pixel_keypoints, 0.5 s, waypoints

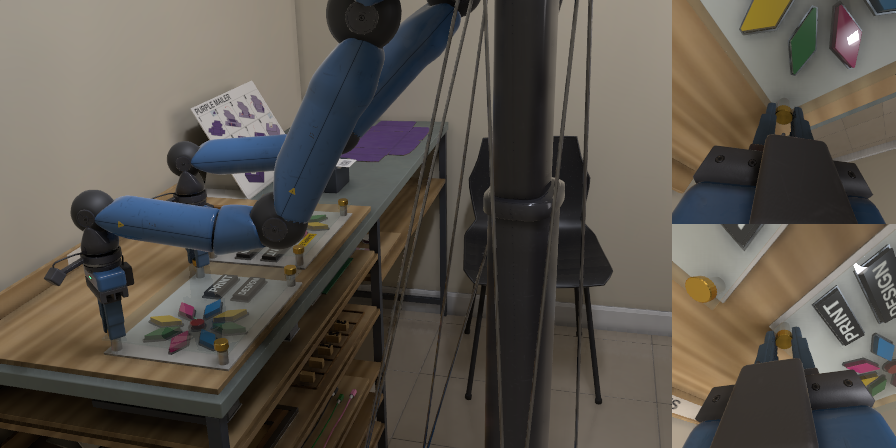R -298 75 1715, 6 94 35, 65 23 -73, 24. L -401 188 1428, 6 94 35, 52 27 -81, 24. Base. Camera 1533, -5 -94 -35

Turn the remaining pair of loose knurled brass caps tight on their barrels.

R356471499353546497373552501 L268562500288659501269647499 B500500500
